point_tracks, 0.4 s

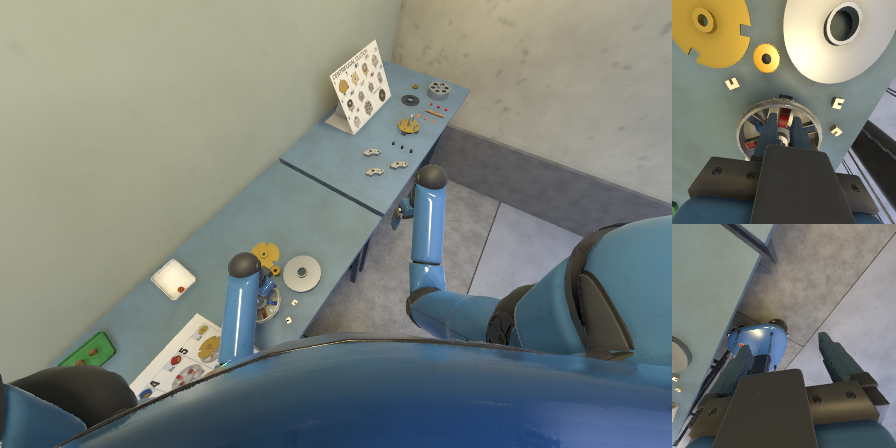R 246 -3 832, 0 50 86, 99 -14 8, 94. L -233 222 826, 0 50 86, 83 48 -28, 21. Base. Camera 895, 0 -51 -86
0: (418.4, 201.4, 0.728)
1: (391.6, 224.5, 0.827)
2: (424.2, 219.7, 0.837)
10: (255.2, 278.2, 0.722)
11: (269.8, 292.9, 0.820)
12: (260.7, 286.0, 0.831)
base: (0.000, 0.000, 0.000)

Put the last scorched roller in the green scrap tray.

10: (249.9, 279.6, 0.680)
11: (267.3, 293.5, 0.780)
12: (255.0, 288.9, 0.787)
